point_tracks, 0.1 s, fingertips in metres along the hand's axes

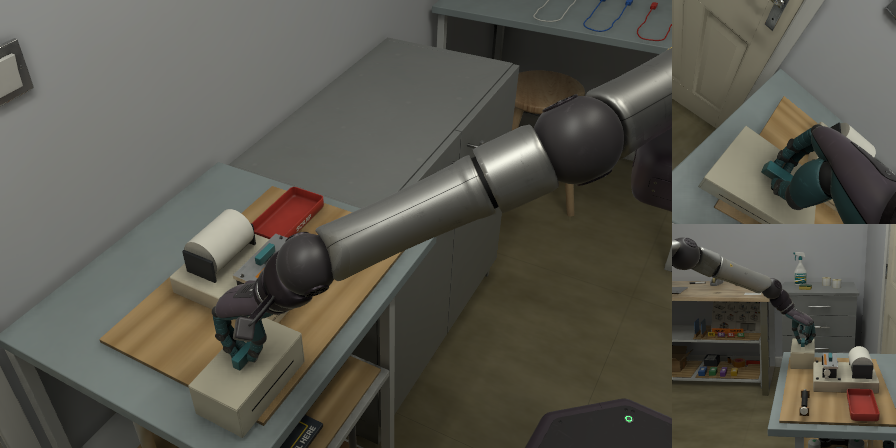R -134 186 1065, 3 78 62, -86 -30 42, 9, tips 15 34 124, 23 58 126, 6 58 125, -10 43 56, -22 42 51. Camera 1732, -5 -78 -62
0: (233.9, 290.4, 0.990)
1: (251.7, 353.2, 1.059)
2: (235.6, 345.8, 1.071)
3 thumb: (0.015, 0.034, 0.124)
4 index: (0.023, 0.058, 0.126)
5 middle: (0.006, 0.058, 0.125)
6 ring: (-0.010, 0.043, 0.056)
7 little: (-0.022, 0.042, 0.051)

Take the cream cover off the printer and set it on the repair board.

0: (234.2, 290.5, 0.991)
1: (249.4, 352.2, 1.061)
2: (238.4, 347.1, 1.070)
3 thumb: (0.016, 0.038, 0.123)
4 index: (0.023, 0.056, 0.125)
5 middle: (0.006, 0.056, 0.125)
